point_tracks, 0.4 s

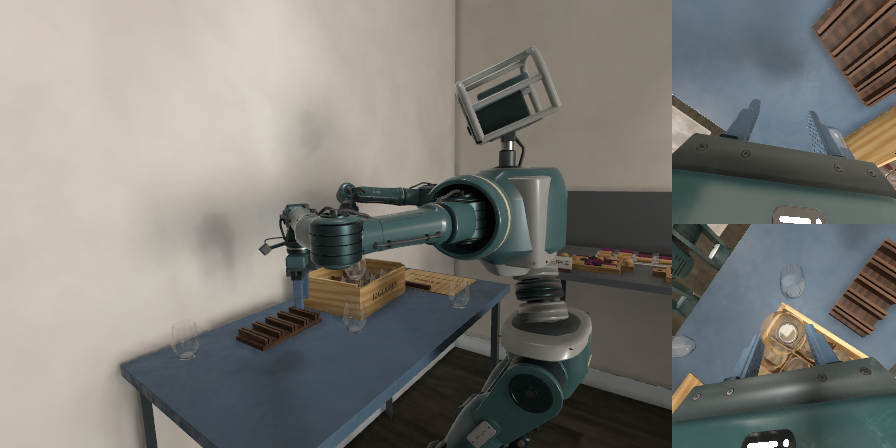R 59 90 1215, 11 93 -34, -99 7 -15, 57. L -85 187 938, 4 99 14, 11 -15 98, 64. Base. Camera 1281, -4 -99 -15
0: (348.5, 216.4, 1.256)
1: (364.7, 249.6, 1.221)
2: (341.5, 251.5, 1.210)
10: (298.7, 250.9, 0.920)
11: (304.5, 292.0, 0.979)
12: (297.9, 303.6, 0.897)
base: (0.000, 0.000, 0.000)

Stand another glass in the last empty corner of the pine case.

0: (348.6, 222.9, 1.259)
1: (363.9, 256.4, 1.223)
2: (342.4, 258.1, 1.213)
